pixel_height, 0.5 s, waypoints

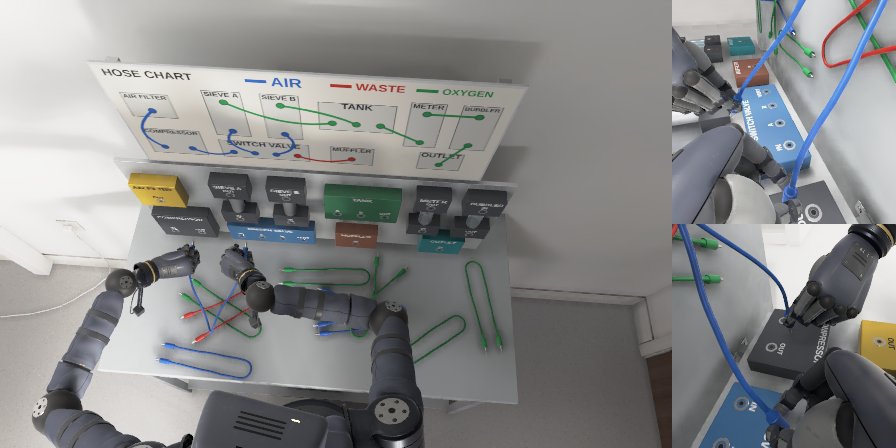R -257 1266 494, 15 62 77, -98 1 19, 0, tips 15 36 124, 16 58 126, 6 45 63, -10 43 56, -22 42 51. L -417 1301 513, 8 62 78, -100 0 10, 0, tips 15 -37 124, 16 -59 125, 7 -45 63, -10 -42 56, -22 -42 51. Base. Camera 1442, 0 91 42, 100 1 0

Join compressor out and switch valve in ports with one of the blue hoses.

R244257136500505501501t502519493i503479492m500500500r500500500l501500500 L189252142500500500500t504472487i506528486m500500500r500501501l501501501 B500500500
